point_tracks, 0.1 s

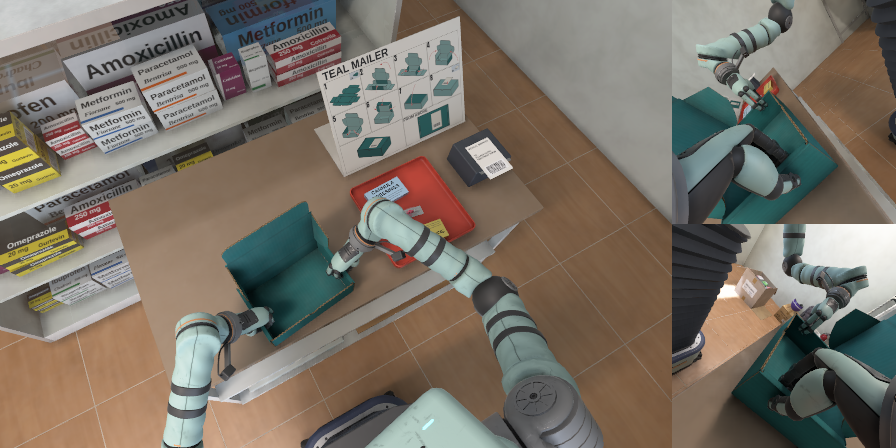R 17 117 981, -2 44 90, -86 45 -24, 5, tips 12 30 105, 17 46 105, 3 48 105. L -165 233 931, 3 40 91, -79 58 -22, 5, tips 12 -28 104, 17 -45 105, 3 -46 106. Base. Camera 1719, 0 -42 -91
0: (344.0, 252.8, 0.874)
1: (346.4, 269.2, 0.984)
2: (337.6, 274.1, 0.978)
3: (0.012, 0.030, 0.105)
4: (0.017, 0.046, 0.105)
5: (0.003, 0.048, 0.105)
10: (251.1, 314.7, 0.822)
11: (258.3, 328.4, 0.929)
12: (267.2, 321.6, 0.934)
13: (0.012, -0.028, 0.104)
14: (0.017, -0.045, 0.105)
15: (0.003, -0.046, 0.106)
base: (0.000, 0.000, 0.000)

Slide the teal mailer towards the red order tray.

0: (345.7, 251.0, 0.878)
1: (346.9, 268.2, 0.988)
2: (339.8, 272.1, 0.983)
3: (0.014, 0.047, 0.099)
4: (0.017, 0.036, 0.101)
5: (0.003, 0.042, 0.103)
10: (253.3, 311.9, 0.825)
11: (260.8, 325.6, 0.933)
12: (268.0, 320.1, 0.937)
13: (0.014, -0.044, 0.098)
14: (0.017, -0.036, 0.101)
15: (0.004, -0.040, 0.103)
base: (0.026, -0.040, -0.002)
